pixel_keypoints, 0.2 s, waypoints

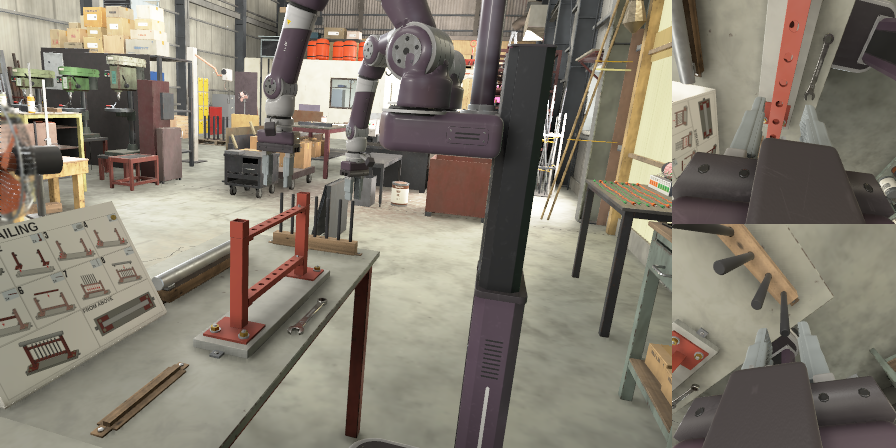R 59 -97 1718, -5 97 24, 73 -13 67, 32. L -144 -106 1213, -6 97 24, 95 13 -28, 42. Base. Camera 527, 5 -97 -24

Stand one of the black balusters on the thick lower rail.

R518414502511465503521463503 L443361500 B500500500
